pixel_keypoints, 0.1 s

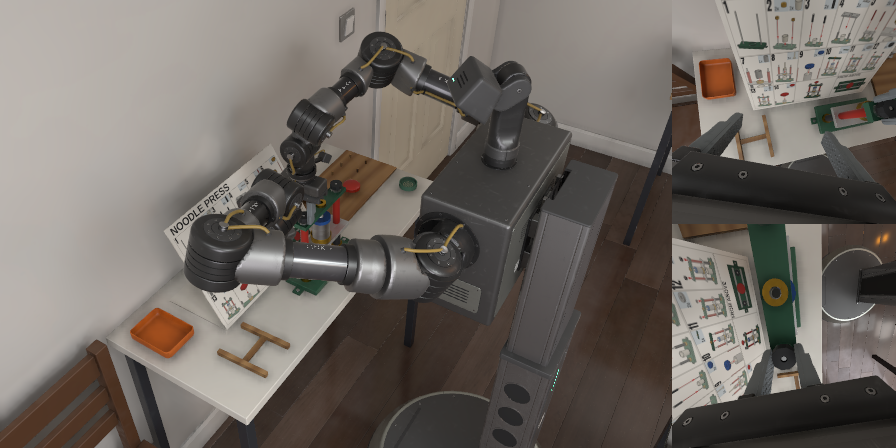R -79 -18 1681, 0 75 66, 90 29 -33, 29. L -172 69 1550, -28 40 87, 82 -39 43, 110. Base. Camera 1322, -1 -75 -66

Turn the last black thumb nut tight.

R465430500460484499474491501 L433513500448527500398561500 B500500500
